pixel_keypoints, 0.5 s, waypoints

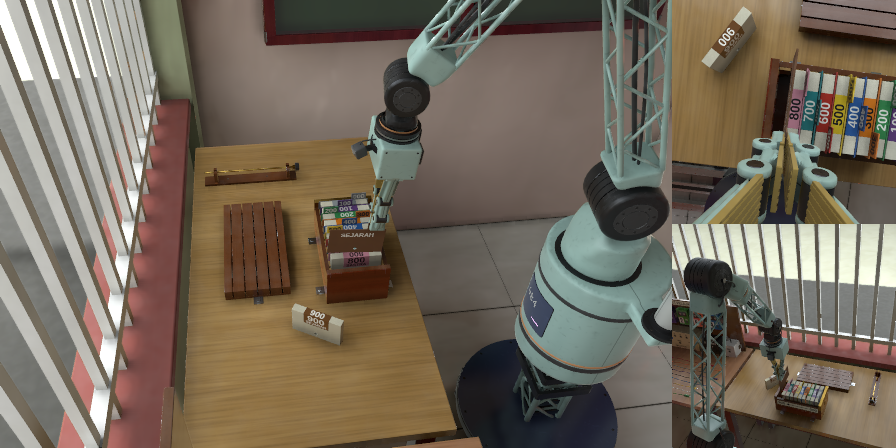R 93 -8 1344, -11 73 68, -13 -69 71, 1. Base. Camera 1156, 2 -72 -69

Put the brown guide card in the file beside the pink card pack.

R550437506542502507542496504 B500500500
